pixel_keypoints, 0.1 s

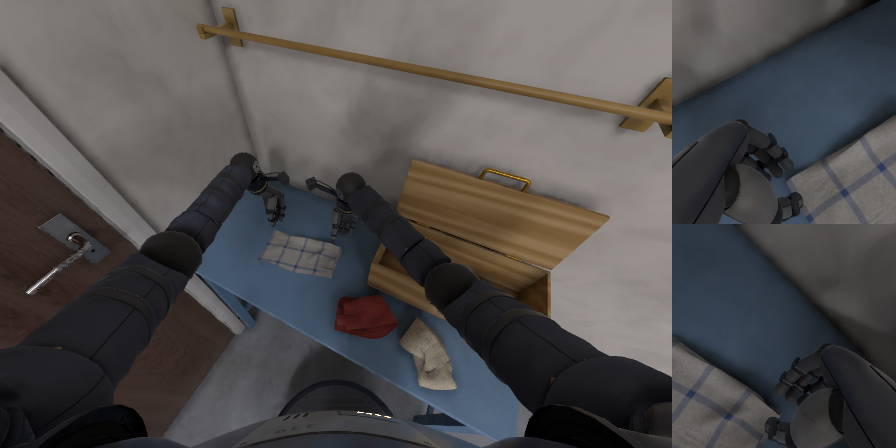R -3 29 796, -23 85 47, 20 -43 88, 25, tips 15 27 124, 21 66 125, 4 67 125, -13 66 122, -28 69 109. L -195 -13 830, -1 90 43, -29 41 -87, 24, tips 15 -27 124, 21 -66 125, 4 -66 126, -13 -66 122, -28 -69 109. Base. Head 0 52. Camera 716, 0 -61 -79

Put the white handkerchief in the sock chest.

R507461497496519487499506508t500487500i500513500m500513500r500514500l500513500 L436439497435497493443488503t500501501i500500500m500500500r500500500l500500500 B500500500
